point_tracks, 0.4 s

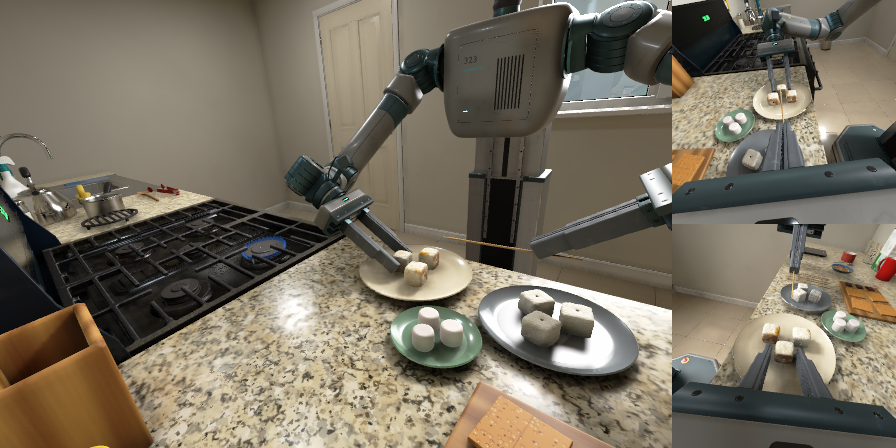R 118 65 577, 71 65 -28, -60 35 -72, 44. L 287 31 418, -59 41 70, 60 -36 72, 2. Camera 308, -11 -93 -36
0: (351.3, 216.9, 0.610)
1: (404.4, 250.3, 0.600)
2: (389.1, 264.9, 0.554)
10: (658.6, 205.7, 0.334)
11: (543.7, 242.1, 0.425)
12: (542.0, 248.5, 0.410)

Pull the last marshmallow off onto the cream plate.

0: (344.2, 197.2, 0.620)
1: (397.4, 229.2, 0.609)
2: (377.8, 243.9, 0.558)
10: (646.5, 206.1, 0.338)
11: (534.8, 242.9, 0.427)
12: (533.2, 248.8, 0.413)
